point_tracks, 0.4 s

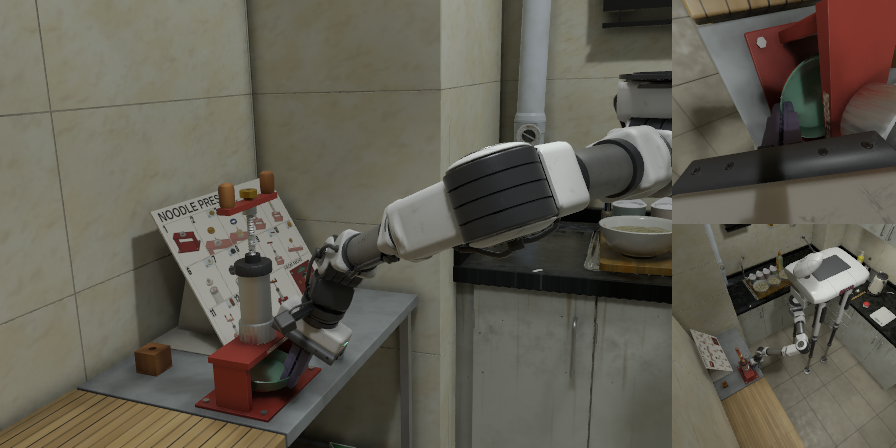R -72 243 1038, -38 85 38, -83 -49 27, 2. Base. Camera 501, -4 -97 -23
0: (317.1, 315.9, 0.993)
1: (295.2, 379.6, 1.035)
2: (283.8, 371.8, 1.041)
base: (0.000, 0.000, 0.000)

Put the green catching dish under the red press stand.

0: (316.9, 317.9, 0.994)
1: (294.4, 381.0, 1.037)
2: (284.0, 373.9, 1.042)
